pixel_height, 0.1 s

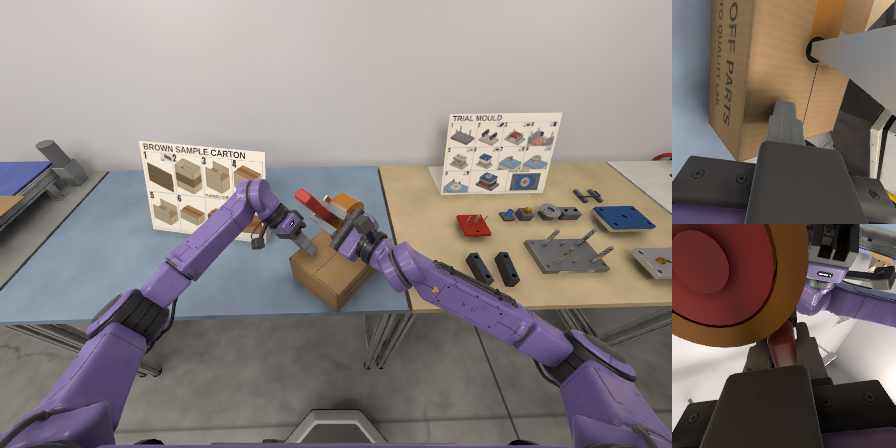R -34 398 386, -75 0 66, -58 49 -65, 26. L -70 573 411, 61 76 -22, 59 -62 -52, 0. Base. Head 0 49. Camera 693, 0 75 66, 100 0 0

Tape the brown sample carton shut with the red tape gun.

R302228282505500494474 L309248116501500501500 B500500500
